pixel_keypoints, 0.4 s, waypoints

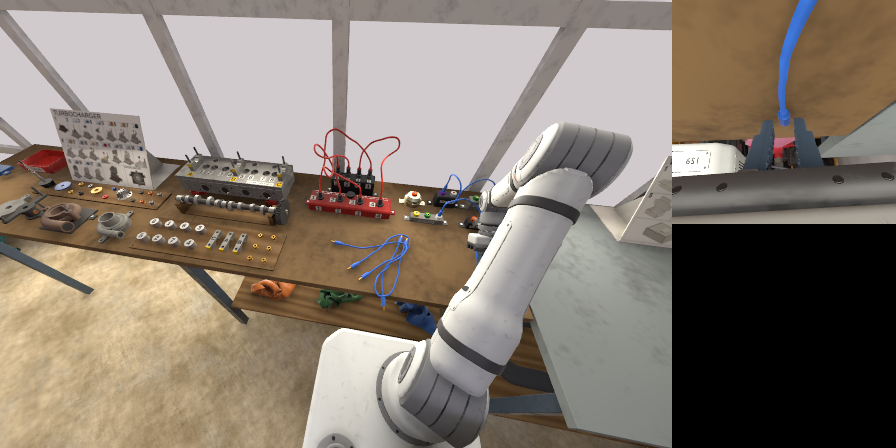R 473 154 710, -4 99 15, 100 4 -3, 20. Base. Head 10 50. Camera 672, 0 -64 -77

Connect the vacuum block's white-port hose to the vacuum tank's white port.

R651521510642576510648576511 E500500
